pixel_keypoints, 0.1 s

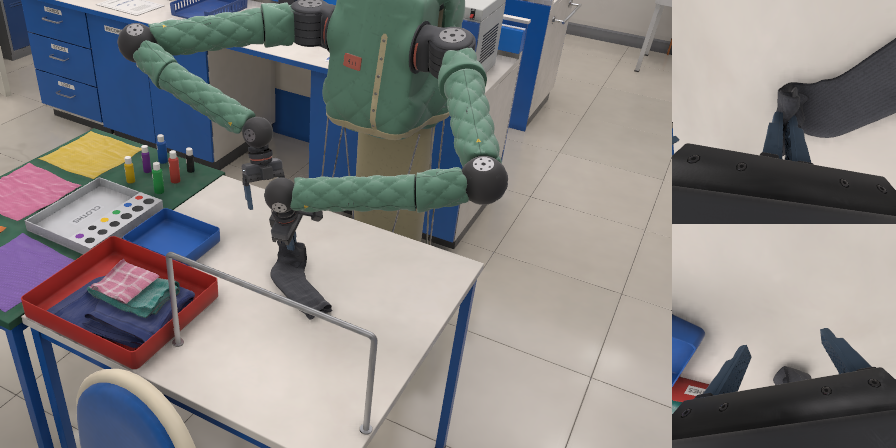R -204 -65 2139, 9 94 32, 90 -21 38, 91. L -121 55 1996, 7 61 79, -33 76 -56, 5. Base. Camera 1242, 4 -83 -56

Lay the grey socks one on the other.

R425407500 L450489499453533501456525498 B500500500
